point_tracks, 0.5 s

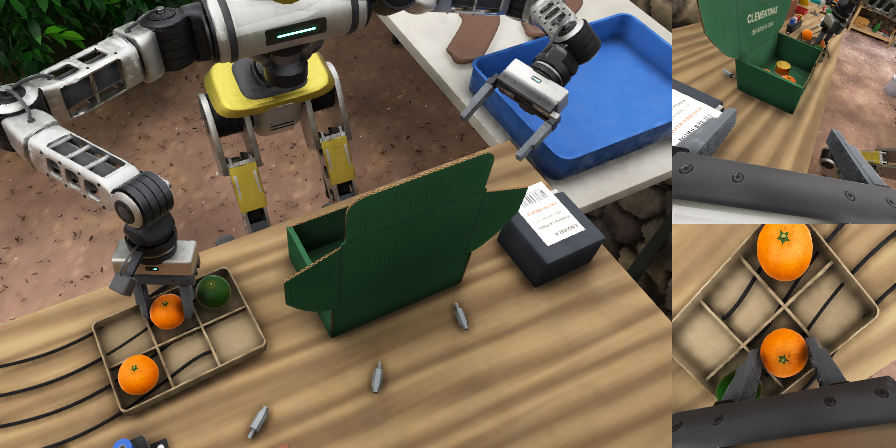R -259 129 930, -2 77 63, -100 -2 -1, 53. L 269 -155 1030, -68 74 0, -67 -61 43, 110. Camera 1724, 2 -60 -80
0: (153.5, 249.0, 0.854)
1: (190.4, 307.8, 0.931)
2: (142.4, 306.8, 0.930)
10: (540.8, 79.9, 1.030)
11: (464.1, 111.6, 1.058)
12: (523.8, 153.4, 1.002)

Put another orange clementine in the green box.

0: (153.0, 223.6, 0.812)
1: (190.0, 287.3, 0.889)
2: (143.2, 286.3, 0.888)
10: (540.7, 80.0, 1.030)
11: (464.1, 111.7, 1.058)
12: (523.7, 153.5, 1.002)
